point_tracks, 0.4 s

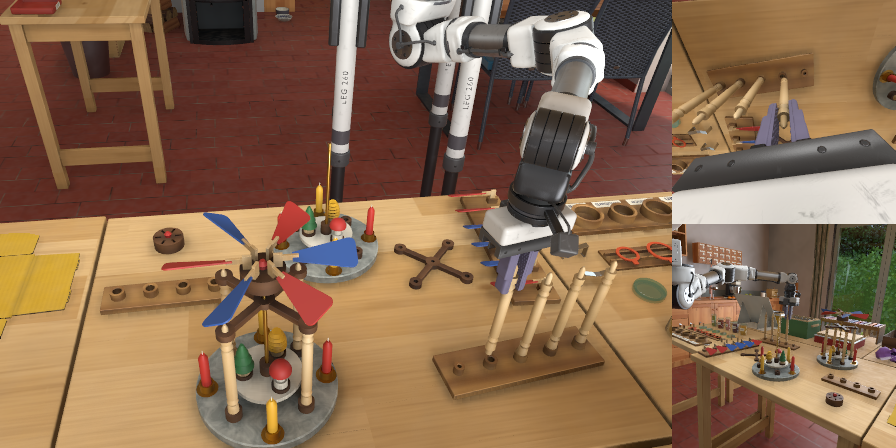R 246 81 780, -4 80 59, -93 18 -31, 15. Base. Camera 703, 5 -80 -59
0: (531.0, 211.0, 0.709)
1: (519.9, 278.1, 0.786)
2: (499.2, 283.3, 0.775)
base: (0.000, 0.000, 0.000)

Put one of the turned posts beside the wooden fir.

0: (481.1, 170.0, 0.726)
1: (473.3, 239.9, 0.802)
2: (456.0, 243.7, 0.793)
